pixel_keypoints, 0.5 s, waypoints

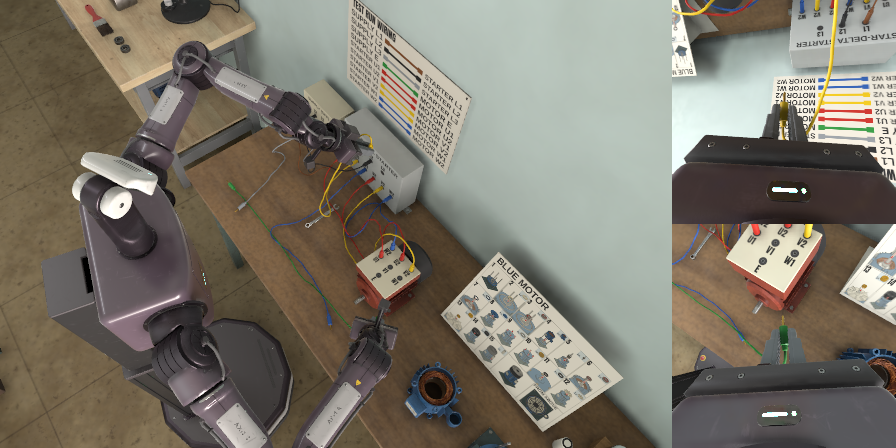R 110 263 1358, 16 -7 98, 96 25 -14, 11. L 82 -198 1340, 69 8 72, -37 -81 46, 11. Base. Camera 1520, 0 -49 -87

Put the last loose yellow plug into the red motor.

R536665500536644499543647500 L529486509557488507559497510 B500500500
